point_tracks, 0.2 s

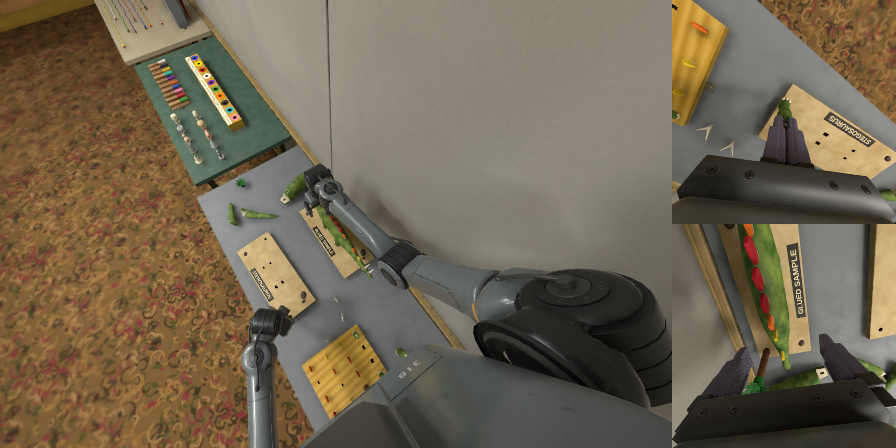R -59 -70 896, 0 36 93, -83 52 -20, 94. L -185 341 797, 0 36 93, -86 -47 18, 6. Base. Camera 995, 0 -36 -93
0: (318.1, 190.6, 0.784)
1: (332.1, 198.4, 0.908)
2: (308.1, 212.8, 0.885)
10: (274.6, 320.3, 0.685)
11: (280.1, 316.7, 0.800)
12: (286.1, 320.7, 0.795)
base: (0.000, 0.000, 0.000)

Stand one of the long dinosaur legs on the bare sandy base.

10: (272.6, 316.0, 0.689)
11: (279.3, 313.1, 0.803)
12: (283.4, 317.0, 0.798)
